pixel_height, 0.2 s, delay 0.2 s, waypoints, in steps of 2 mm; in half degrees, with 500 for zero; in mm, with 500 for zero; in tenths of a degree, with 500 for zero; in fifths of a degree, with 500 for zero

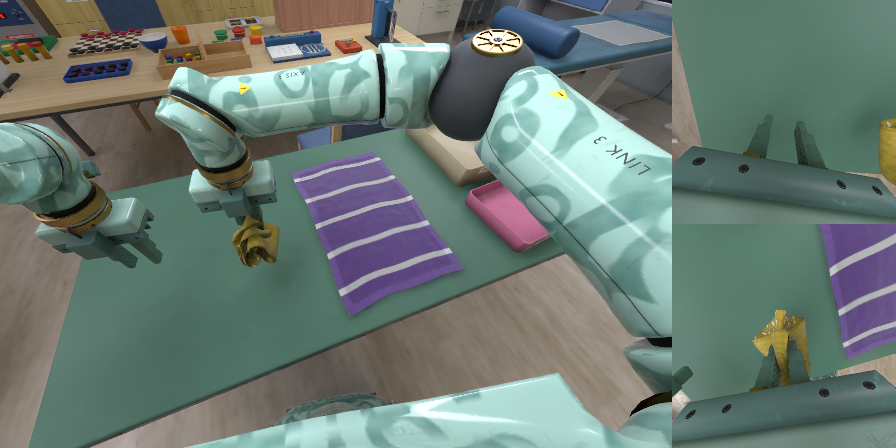R -149 356 266, 0 100 0, 98 0 20, 13. L -336 377 210, -1 100 1, 98 0 21, 31. Base. Head -9 53. Camera 1309, 0 80 60, 100 0 0

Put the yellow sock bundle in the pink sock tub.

R252224476500500500494 L141257466500499501500 B504479511 E501500
